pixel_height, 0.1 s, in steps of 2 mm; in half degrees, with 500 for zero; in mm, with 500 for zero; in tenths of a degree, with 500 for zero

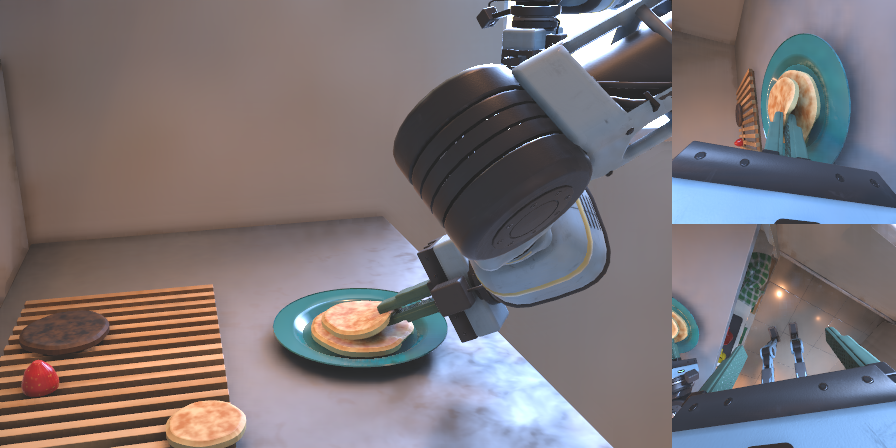R 283 178 1062, 0 100 0, 60 0 80, 110. L 64 361 765, -78 50 38, 45 86 -22, 5. Base. Camera 1204, 0 31 95, 100 1 0

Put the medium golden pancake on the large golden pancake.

R527111513 L391310422500500500515 B500500500
